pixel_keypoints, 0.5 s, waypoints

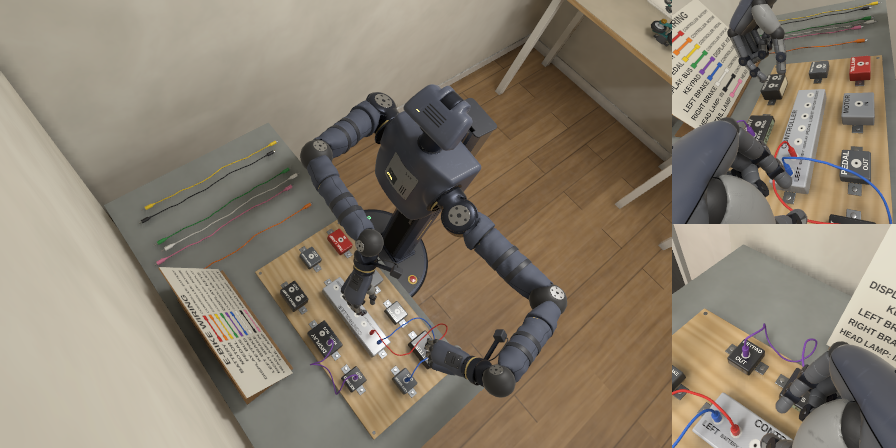R 91 236 1271, 32 54 78, -65 72 -23, 10, tips 15 29 124, 15 65 125, 7 43 74, -10 41 66, -22 39 59. L 283 339 1237, -4 12 99, 93 37 -1, 10, tips 15 -29 124, 15 -65 125, 6 -44 74, -10 -40 66, -22 -39 59. Base. Camera 1448, 12 -43 -89

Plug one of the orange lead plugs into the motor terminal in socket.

R507547488520562497513567504t500500500i500500500m500500500r500500499l500500499 L587645469581649471568641470t500500500i499499500m500500500r500500500l501500499 B500500500
